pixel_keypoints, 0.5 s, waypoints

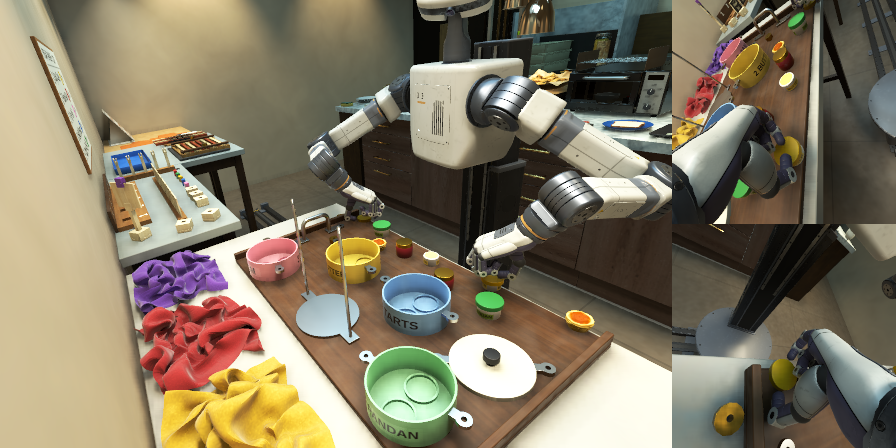R 89 -11 1104, 10 90 43, 99 -11 0, 32, tips 15 14 108, 16 79 109, 6 44 74, -10 40 66, -22 39 59. L 323 113 737, 10 89 44, 89 12 -45, 5, tips 17 -32 107, 18 -61 108, 6 -43 74, -10 -40 66, -22 -39 59. Base. Camera 488, -10 -90 -43

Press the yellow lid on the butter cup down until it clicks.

R525439500517495500537492500t501499501i500500500m500500500r500500499l500500499 L658511509661590506645585509i500500500m500500499r500500500l501500499 B500499500
